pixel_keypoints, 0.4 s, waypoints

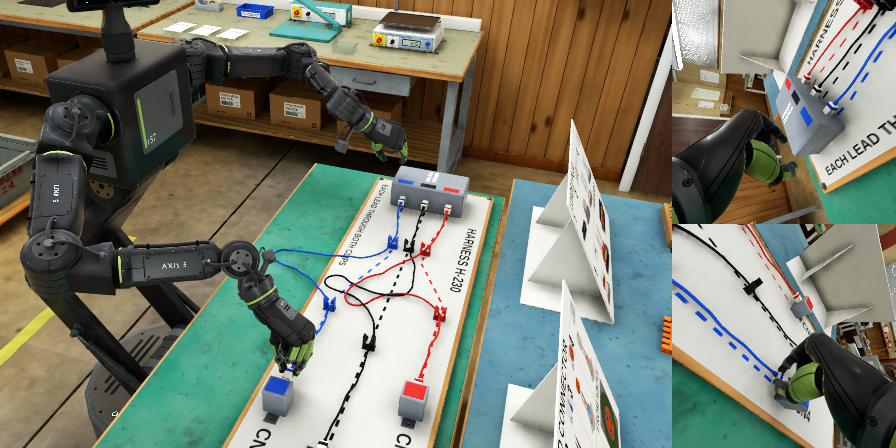R -81 259 1099, -10 95 30, 96 17 -20, 3, tips 16 33 124, 16 58 125, 7 45 63, -10 43 56, -22 42 51. L 150 -173 1612, 20 44 88, -94 -16 29, 19, tips 15 -23 125, 15 -71 125, 6 -43 74, -10 -40 66, -22 -39 60. Base. Camera 884, 2 -83 -56

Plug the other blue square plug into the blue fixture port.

R457627494447716493456719494t501518494i503481492m500499500r500500500l500500500 L550363500549400499562402501t501500500i500501500m500500500r500500500l500500500 B500500500
